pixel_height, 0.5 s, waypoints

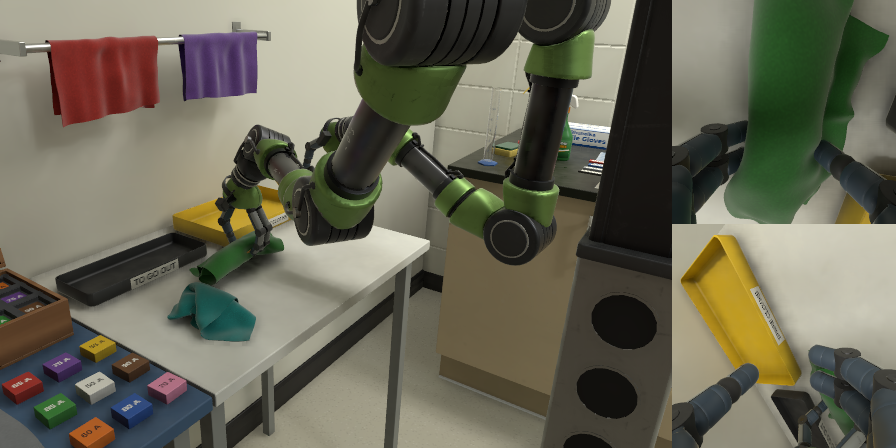R -47 377 1245, -47 82 33, 44 54 -72, 39, tips 0 -29 146, 12 28 146, -12 28 147. L -188 499 1130, 2 100 -1, -87 2 49, 46, tips 0 31 145, 12 -32 146, -12 -32 146. Base. Camera 549, 1 37 93, 100 -2 0

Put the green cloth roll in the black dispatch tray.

R311175171500500500501t500500500i500500500m500499500 L244243050500500500485t500488497i500510498m500511498 B504506500
